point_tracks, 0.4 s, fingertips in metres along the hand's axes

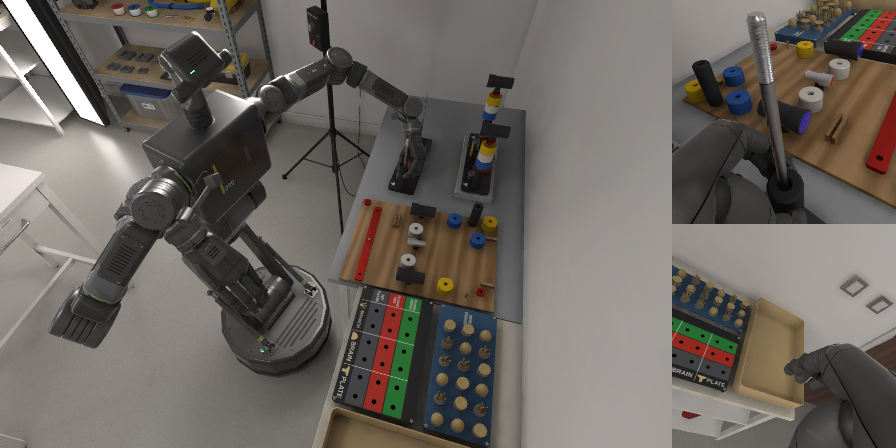R -186 118 776, 5 62 79, 84 40 -36, 96, tips 15 -12 123, 21 106 124, 4 106 125, -13 107 122, -28 104 102. L 245 -189 1444, -37 78 51, -58 -62 53, 23, tips 15 -28 125, 24 -65 125, 6 -67 125, -10 -43 56, -22 -42 51. Base. Camera 1126, -5 -61 -79
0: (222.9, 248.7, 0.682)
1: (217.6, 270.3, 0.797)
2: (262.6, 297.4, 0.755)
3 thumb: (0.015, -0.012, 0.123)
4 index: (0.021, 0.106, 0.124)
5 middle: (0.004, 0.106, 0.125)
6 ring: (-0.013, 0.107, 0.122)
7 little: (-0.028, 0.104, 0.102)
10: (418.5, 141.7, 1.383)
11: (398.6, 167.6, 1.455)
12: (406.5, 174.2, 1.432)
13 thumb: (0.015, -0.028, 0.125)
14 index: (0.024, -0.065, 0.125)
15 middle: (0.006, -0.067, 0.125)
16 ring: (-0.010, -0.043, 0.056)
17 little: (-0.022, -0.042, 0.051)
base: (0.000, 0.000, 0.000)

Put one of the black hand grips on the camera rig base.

0: (222.9, 248.5, 0.682)
1: (217.6, 270.2, 0.797)
2: (262.6, 297.3, 0.755)
10: (418.4, 141.7, 1.383)
11: (397.4, 166.6, 1.459)
12: (407.7, 175.2, 1.429)
13 thumb: (0.015, -0.019, 0.125)
14 index: (0.024, -0.072, 0.125)
15 middle: (0.006, -0.075, 0.125)
16 ring: (-0.010, -0.042, 0.057)
17 little: (-0.021, -0.041, 0.051)
